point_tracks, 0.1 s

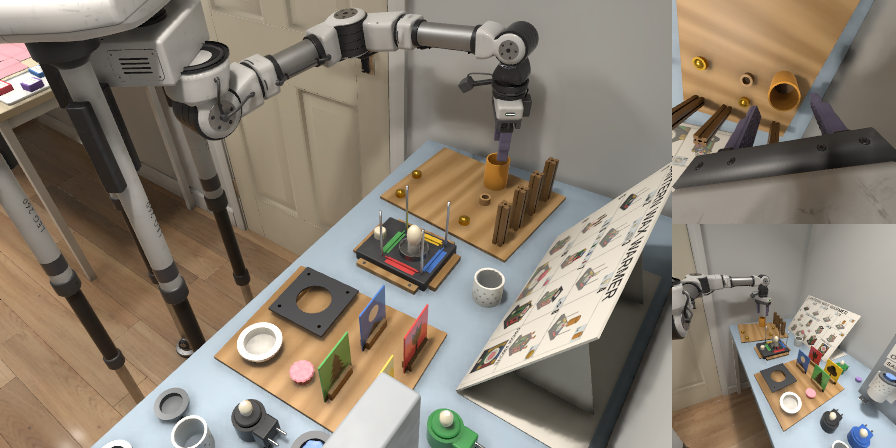R 354 -169 1109, 8 75 66, 15 -66 73, 69. Base. Camera 754, -8 -74 -66
0: (507.4, 93.0, 1.030)
1: (501.7, 155.9, 1.076)
2: (498.1, 133.0, 1.142)
base: (0.000, 0.000, 0.000)

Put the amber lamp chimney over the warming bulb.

0: (506.9, 96.2, 1.034)
1: (501.2, 158.6, 1.081)
2: (497.7, 135.7, 1.146)
